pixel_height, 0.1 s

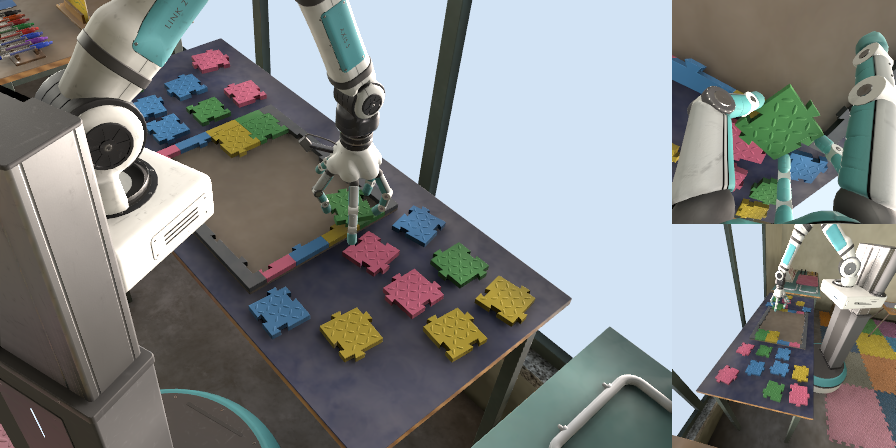R 61 879 960, 0 100 -1, 96 0 30, 84, tips 0 -50 147, 105 -34 135, 29 41 147, -29 40 147, -106 -35 135. Base. Camera 938, 2 70 71, 100 -3 0

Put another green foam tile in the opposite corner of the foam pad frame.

R354192050501468500484t500502500i500500500m499497500r501499500l500500500 B500500500
